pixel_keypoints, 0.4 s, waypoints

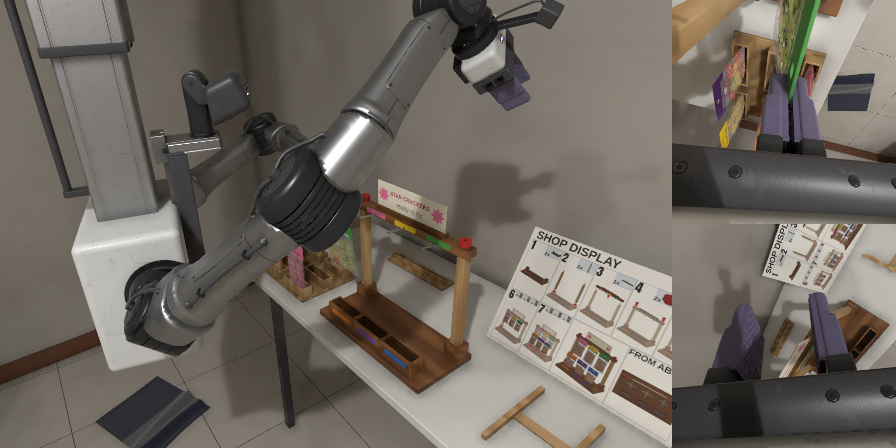R 271 -206 720, 70 51 50, -21 81 -54, 38. L -6 -5 1217, 17 83 53, -79 44 -43, 1. Camera 801, -4 -90 -44

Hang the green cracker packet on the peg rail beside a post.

R633213500 L519454379527522389531517387
